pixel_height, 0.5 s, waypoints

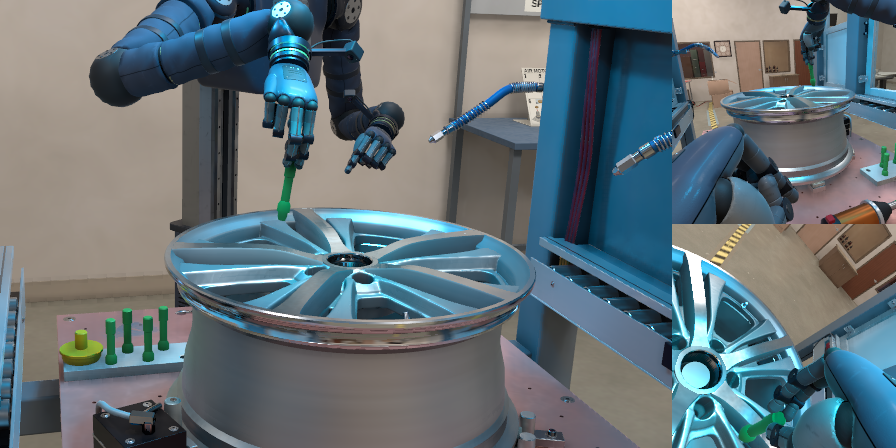R -51 255 1265, -11 98 -14, 22 -11 -97, 7, tips 15 36 124, 24 58 126, 6 59 125, -10 42 56, -22 41 51. L 48 380 1792, -52 69 -50, -27 43 86, 0, tips 21 -44 80, 17 -47 124, 6 -44 74, -10 -40 66, -22 -39 60. Base. Camera 648, 1 27 96, 100 -5 0

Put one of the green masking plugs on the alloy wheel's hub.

R380174384516481489493t502515495i498491497m500493497r500500500l501500500 L349168268500500500500t500500500i500499500m500500500r500500500l500500501 B500500500
